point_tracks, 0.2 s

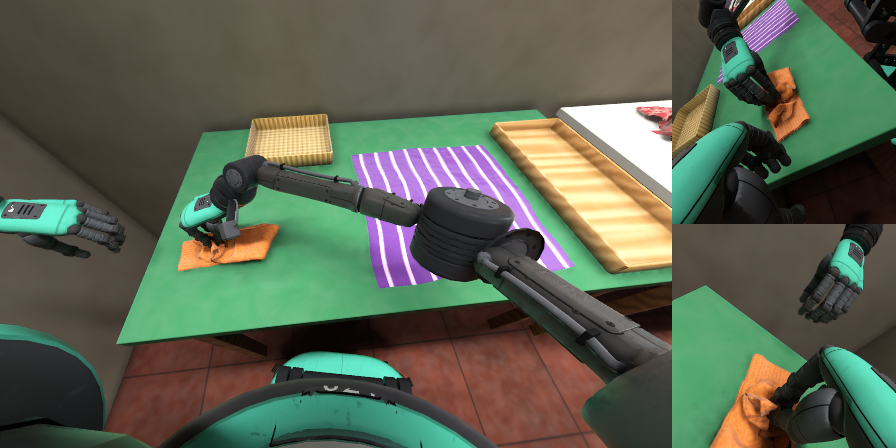R -280 38 508, -15 58 80, -98 -1 -18, 0, tips 16 39 125, 22 50 126, 7 51 126, -12 47 122, -28 49 109. L -484 52 456, 4 57 82, -96 25 -12, 43, tips 15 -18 124, 21 -76 125, 4 -76 125, -13 -76 122, -27 -79 109. Base. Head 5 47. Camera 475, -1 -58 -82
0: (193.0, 205.6, 0.412)
1: (216.3, 239.8, 0.510)
2: (206.8, 239.8, 0.506)
3: (0.016, 0.039, 0.125)
4: (0.022, 0.050, 0.126)
5: (0.007, 0.051, 0.126)
6: (-0.012, 0.047, 0.122)
7: (-0.028, 0.049, 0.109)
10: (28.7, 213.1, 0.358)
11: (80.3, 252.7, 0.453)
12: (114.1, 244.6, 0.460)
13: (0.015, -0.018, 0.124)
14: (0.021, -0.076, 0.125)
15: (0.004, -0.076, 0.125)
16: (-0.013, -0.076, 0.122)
17: (-0.027, -0.079, 0.109)
base: (0.000, 0.000, 0.000)
head: (0.086, 0.820)

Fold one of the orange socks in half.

0: (194.2, 206.9, 0.417)
1: (216.6, 240.8, 0.514)
2: (207.1, 240.9, 0.510)
3: (0.016, 0.035, 0.123)
4: (0.022, 0.061, 0.125)
5: (0.005, 0.061, 0.125)
6: (-0.013, 0.066, 0.123)
7: (-0.029, 0.066, 0.110)
10: (29.2, 213.2, 0.358)
11: (80.6, 252.7, 0.453)
12: (114.3, 244.8, 0.461)
17: (-0.027, -0.078, 0.109)
head: (0.089, 0.818)
